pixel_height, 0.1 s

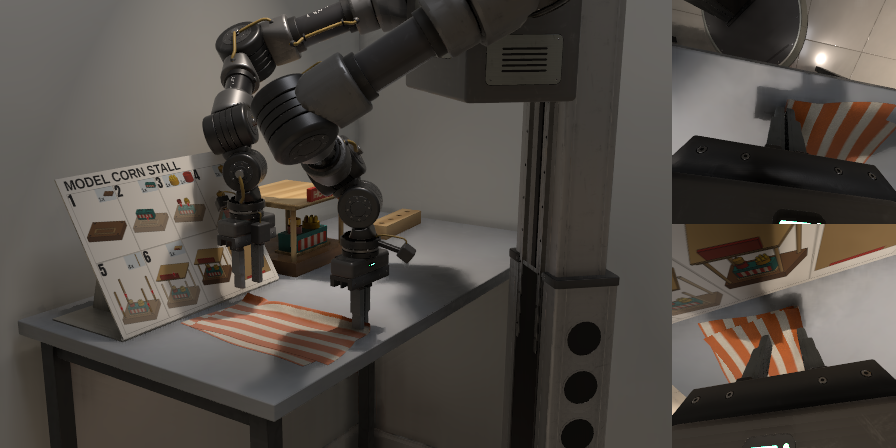R -167 463 1481, 0 100 0, 61 0 79, 36. L 40 498 1346, 0 100 0, -61 0 -79, 2. Base. Camera 519, 0 23 97, 100 0 0

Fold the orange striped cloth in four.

R231285056500500500500 L359320020500500500498 B500500500
